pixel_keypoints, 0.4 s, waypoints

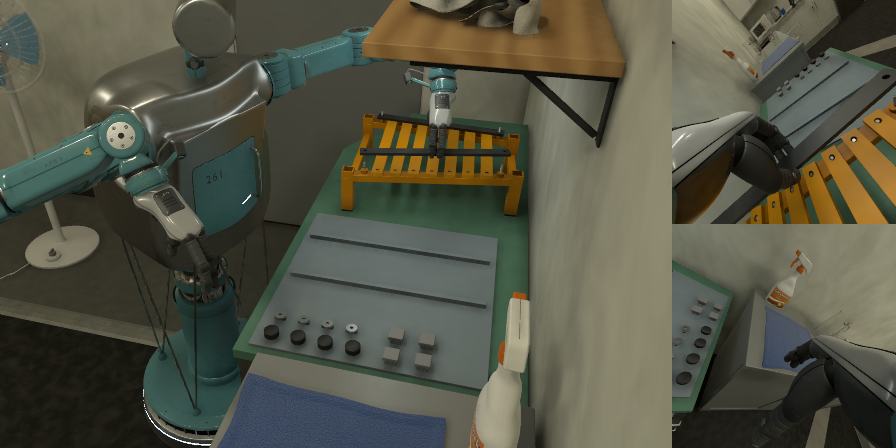R -233 67 945, 1 82 57, 69 41 -60, 96, tips 15 -12 123, 21 106 124, 4 106 125. L 243 -182 1445, 2 83 56, 5 -56 83, 20, tips 15 -29 124, 24 -64 125, 6 -64 125. Base. Camera 852, -1 -82 -57

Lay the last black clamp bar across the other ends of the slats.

R343466499i500500500 L600326507595390502597397511t502478493i499510497m500511496 B500500500
